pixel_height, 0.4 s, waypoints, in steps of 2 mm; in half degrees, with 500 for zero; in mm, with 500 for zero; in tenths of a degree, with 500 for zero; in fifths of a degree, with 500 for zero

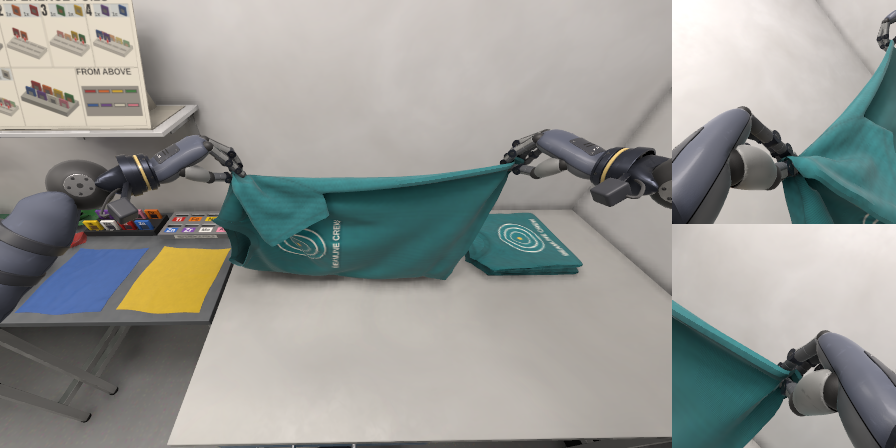R 348 252 439, -24 79 57, -30 -62 73, 0, tips 12 54 118, 23 55 125, 3 60 126, -12 51 122, -28 53 110. L -201 258 436, 54 69 48, -52 73 -45, 0, tips 16 -40 125, 22 -52 126, 9 -52 126, -13 -47 122, -27 -49 109. Base. Head 0 42. Camera 1494, 0 67 74, 100 0 0

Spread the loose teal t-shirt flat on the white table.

R511198603493493497500t508524484i496478489m502485493r500501500l500501500 L234201600500501500500t505454472i496526486m496514492r500500500l500499500 B500500500
